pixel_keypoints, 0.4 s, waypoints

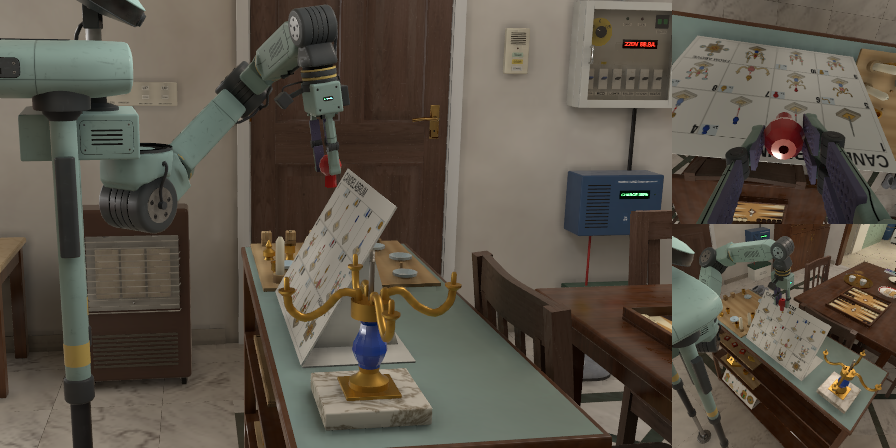R -10 -113 1546, 12 96 25, -28 -21 94, 39. Base. Camera 515, 2 -98 -21

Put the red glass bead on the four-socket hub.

R496316405509425407503419405 B500500500
